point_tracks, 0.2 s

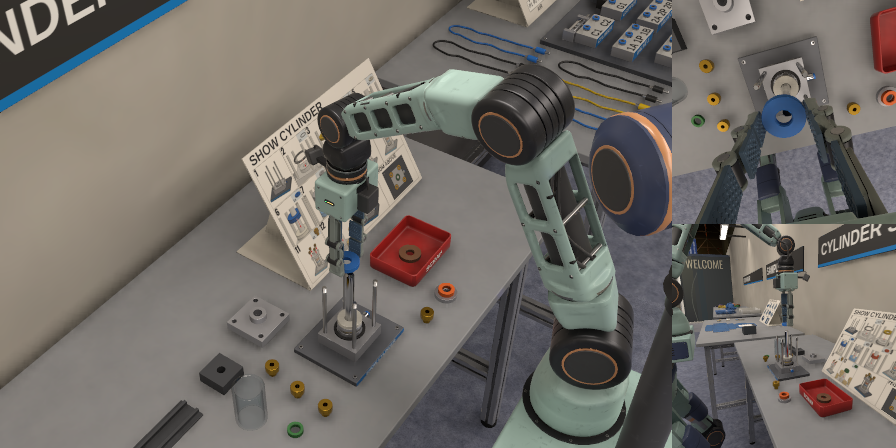R 18 52 1518, 1 73 68, 57 -56 60, 44. Camera 1289, -1 -74 -67
0: (345.8, 200.4, 1.436)
1: (334.7, 264.7, 1.498)
2: (356.1, 242.6, 1.537)

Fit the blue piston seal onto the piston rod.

0: (348.1, 205.5, 1.443)
1: (339.0, 268.0, 1.508)
2: (357.7, 248.5, 1.542)
